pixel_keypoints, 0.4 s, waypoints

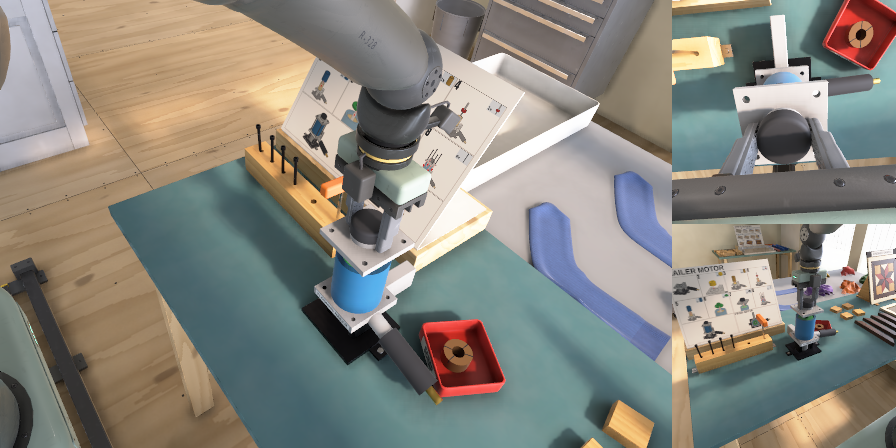R 43 6 620, -9 70 70, 62 60 -51, 49. Camera 1474, 9 -70 -71

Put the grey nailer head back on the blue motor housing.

R546396502517486498546526506
